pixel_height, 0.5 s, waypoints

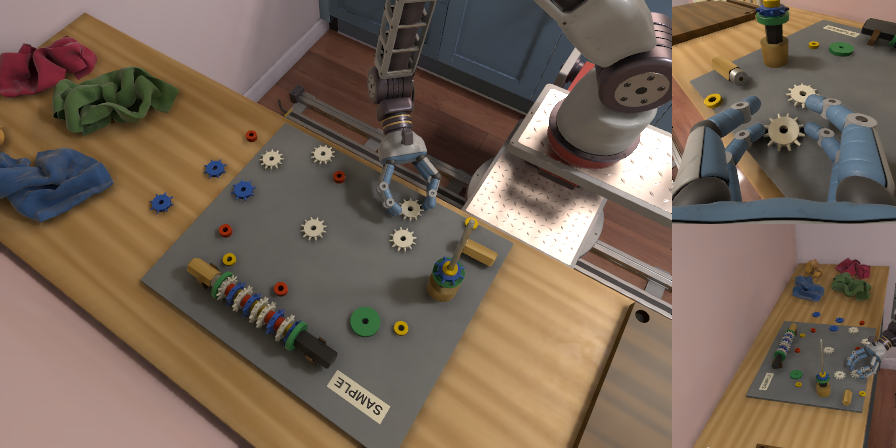R 123 814 478, 16 44 -88, -98 0 -18, 49, tips 18 -33 147, 18 32 147, -18 33 147, -18 -33 147. Base. Camera 853, -3 88 47, 100 4 0

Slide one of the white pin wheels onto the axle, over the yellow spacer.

R410204038497500500479t500511500i500491500m500491500r500512500 B500500500
